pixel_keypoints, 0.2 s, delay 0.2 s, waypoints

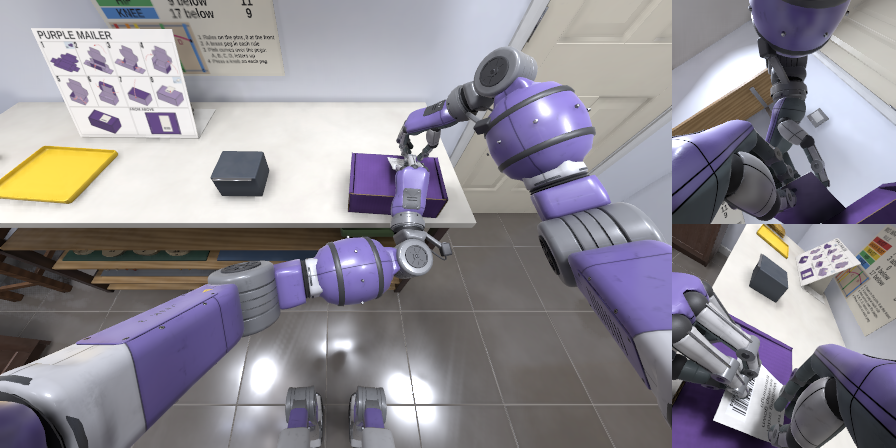R 196 -174 562, 10 47 88, -90 -32 28, 15, tips 15 32 124, 21 61 125, 4 62 126, -13 63 122. L 171 -125 528, 8 -55 83, -3 83 55, 0, tips 15 -43 124, 24 -53 125, 7 -55 124, -10 -43 56. Base. Head 0 56. Camera 491, 0 -56 -83

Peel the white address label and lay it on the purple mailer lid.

R580356562575415553566411549t500500501i500500500m500500500r500500500 L580469530568440524570427525t501493498i499504499m500504498r500500500 B500500500
